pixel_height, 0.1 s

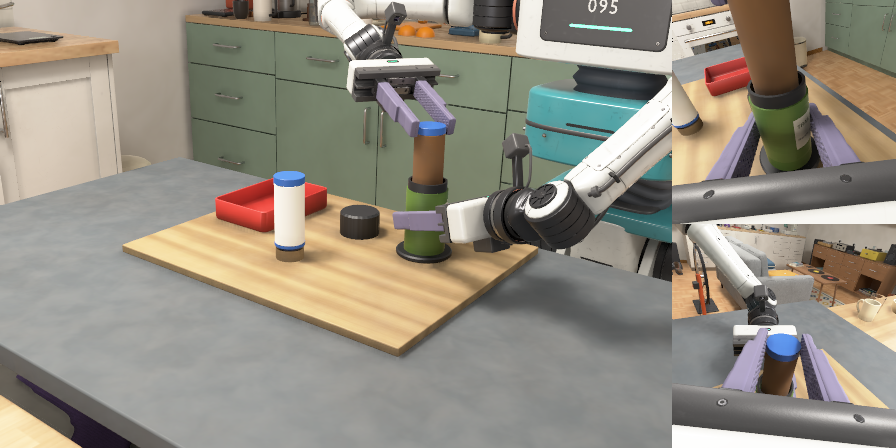R 130 231 1003, 30 27 -92, -95 0 -31, 42. L 125 366 1012, -51 31 81, 85 0 53, 57. Base. Camera 431, 0 35 94, 100 -1 0

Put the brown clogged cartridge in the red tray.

R431092243500500500490 L419215064500500500490 B500500500
